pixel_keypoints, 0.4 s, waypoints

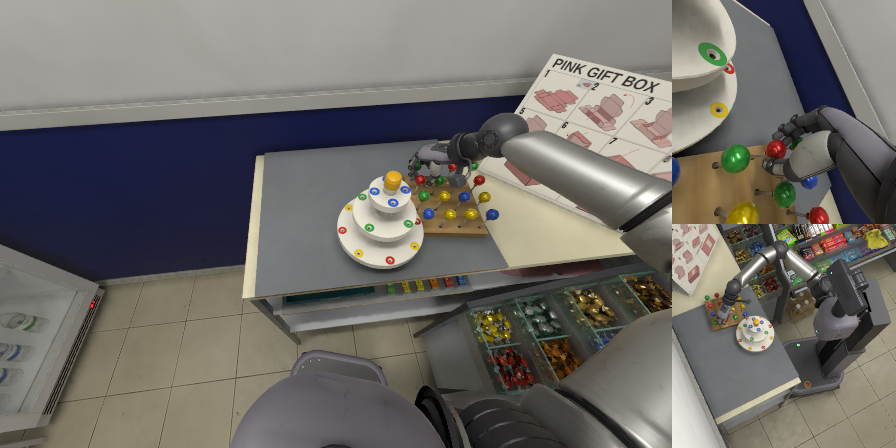R 207 -110 578, 1 53 85, -64 -65 41, 23, tips 12 21 105, 20 56 106, 5 58 105, -8 34 55. Base. Head 9 56. Camera 511, 0 -55 -83

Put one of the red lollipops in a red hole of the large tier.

R601368490588434498579425486t500505499i499494499m500496499r500500500 B500500500
